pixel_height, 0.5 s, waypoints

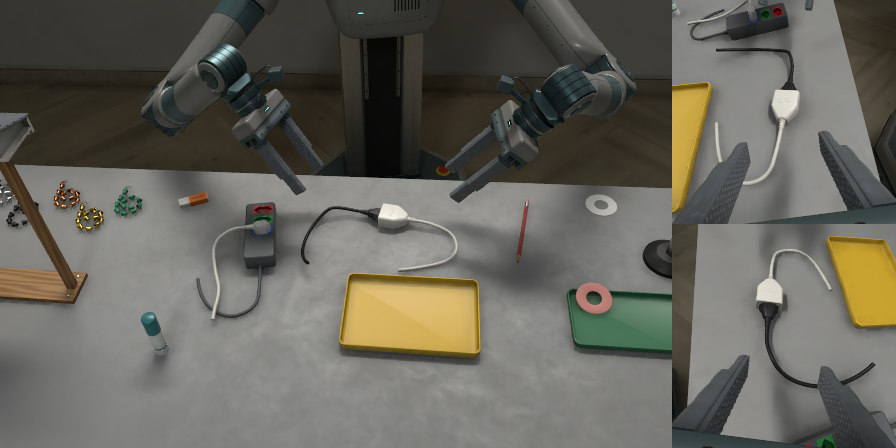R -113 873 982, 54 79 -30, -37 -9 -92, 75. L 174 868 942, -69 73 -2, 2 4 100, 75. Camera 979, -5 72 69, 100 6 0

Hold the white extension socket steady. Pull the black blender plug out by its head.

R353193063511490499500 L410202062504532498500
